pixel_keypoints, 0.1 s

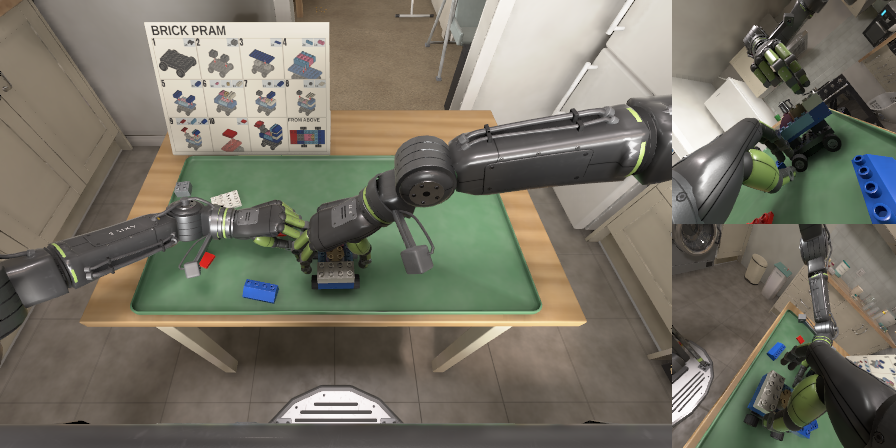R -1 63 520, 0 56 83, -100 2 -1, 76, tips 16 1 125, 24 92 126, 6 92 125, -10 40 66, -22 39 59. L -69 40 642, 70 40 60, -72 41 57, 12, tips 15 -33 125, 24 -60 125, 6 -60 125, -10 -40 66, -21 -39 59. Base. Head 0 55. Camera 593, 0 -57 -82

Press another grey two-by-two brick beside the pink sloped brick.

R498494500525555500470557500t500499500i500500500m500500500r500500500l500500500 L416492500461531497470524503t500500500i500500500m500500501l500500500 B500500500 E501500
